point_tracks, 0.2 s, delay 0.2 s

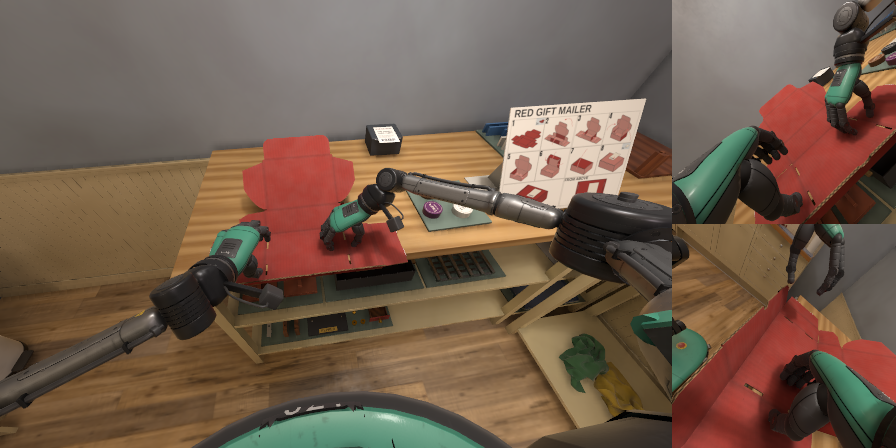R 21 55 661, -1 66 75, -99 9 -8, 45, tips 15 20 123, 21 80 125, 4 79 125, -12 83 122, -27 85 109. L -159 64 525, 4 31 95, -8 95 -30, 56, tips 15 -11 124, 21 -82 125, 4 -82 125, -13 -83 122, -28 -85 109. Base. Head -9 47. Camera 546, 0 -67 -75
0: (344.3, 212.5, 0.570)
1: (354.6, 242.2, 0.663)
2: (330.7, 244.4, 0.658)
3: (0.015, 0.020, 0.123)
4: (0.021, 0.080, 0.125)
5: (0.004, 0.079, 0.125)
6: (-0.012, 0.083, 0.122)
7: (-0.027, 0.085, 0.109)
10: (237.0, 239.2, 0.411)
11: (257.1, 271.1, 0.513)
12: (263.3, 235.7, 0.537)
13: (0.015, -0.011, 0.124)
14: (0.021, -0.082, 0.125)
15: (0.004, -0.082, 0.125)
16: (-0.013, -0.083, 0.122)
17: (-0.028, -0.085, 0.109)
base: (0.000, 0.000, 0.000)
head: (-0.151, 0.821)

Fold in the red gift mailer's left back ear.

0: (344.9, 217.2, 0.581)
1: (357.6, 245.6, 0.673)
2: (330.9, 248.5, 0.669)
3: (0.015, 0.013, 0.124)
4: (0.021, 0.082, 0.125)
5: (0.004, 0.081, 0.126)
7: (-0.028, 0.085, 0.109)
10: (213.1, 221.9, 0.450)
11: (237.3, 257.6, 0.546)
12: (243.3, 231.5, 0.572)
13: (0.015, -0.018, 0.124)
14: (0.021, -0.075, 0.125)
15: (0.004, -0.075, 0.125)
16: (-0.012, -0.075, 0.122)
17: (-0.028, -0.079, 0.110)
